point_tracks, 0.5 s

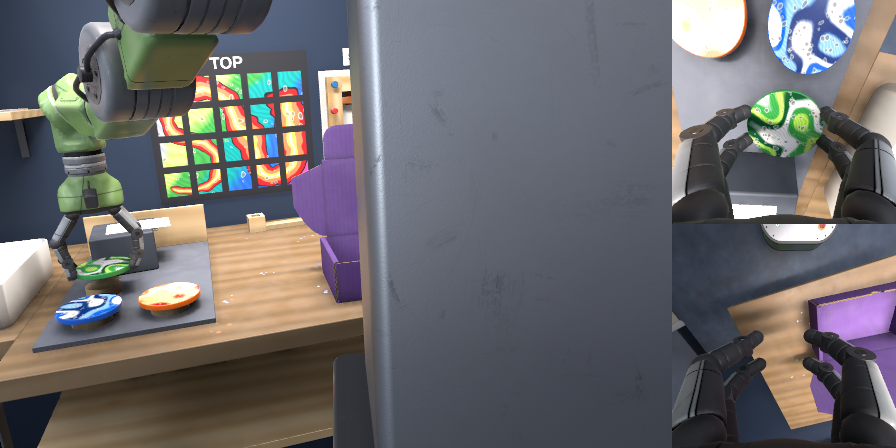R 291 -78 795, -1 94 33, -100 -1 -1, 44, tips 18 -30 146, 18 30 146, -18 30 146, -18 -30 146. L -380 64 838, 6 96 26, -91 16 -38, 74, tips 19 47 147, 18 -44 147, -18 -44 147, -18 48 146. Base. Camera 320, -6 -96 -26
0: (533.1, 93.3, 0.755)
1: (542.8, 172.9, 0.795)
2: (501.6, 172.5, 0.794)
3: (0.018, -0.030, 0.146)
4: (0.018, 0.030, 0.146)
5: (-0.018, 0.030, 0.146)
6: (-0.018, -0.030, 0.146)
10: (89.4, 190.3, 0.806)
11: (71.1, 267.7, 0.820)
12: (133.5, 256.8, 0.856)
13: (0.019, 0.047, 0.147)
14: (0.018, -0.044, 0.147)
15: (-0.018, -0.044, 0.147)
16: (-0.018, 0.048, 0.146)
base: (0.000, 0.000, 0.000)

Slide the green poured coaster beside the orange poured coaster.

0: (532.5, 93.5, 0.756)
1: (542.3, 173.0, 0.796)
2: (501.0, 172.6, 0.795)
3: (0.018, -0.031, 0.147)
4: (0.018, 0.030, 0.147)
5: (-0.018, 0.031, 0.146)
6: (-0.018, -0.030, 0.147)
10: (109.6, 191.9, 0.782)
11: (96.4, 272.6, 0.789)
12: (148.0, 259.7, 0.836)
13: (0.019, 0.034, 0.146)
14: (0.018, -0.020, 0.143)
15: (-0.018, -0.020, 0.143)
16: (-0.018, 0.018, 0.142)
